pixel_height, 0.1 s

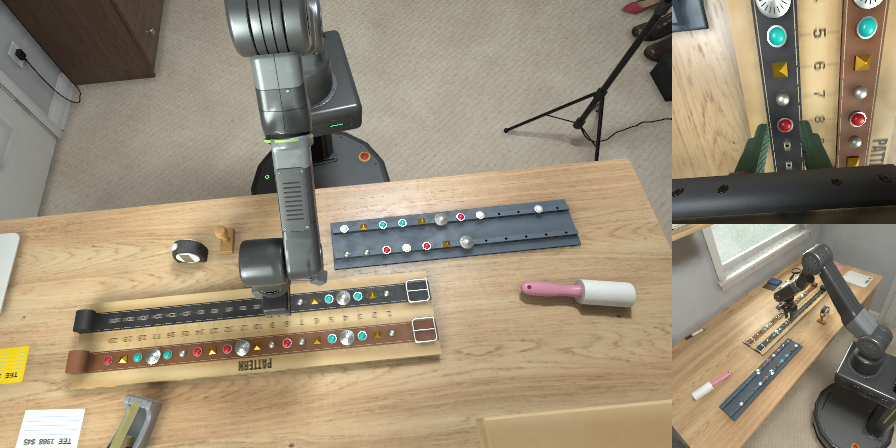R -153 869 243, 0 100 0, 9 0 -100, 32. Base. Camera 928, -5 90 43, 100 5 0

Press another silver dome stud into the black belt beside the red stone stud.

R295287082500500500500 B500500500
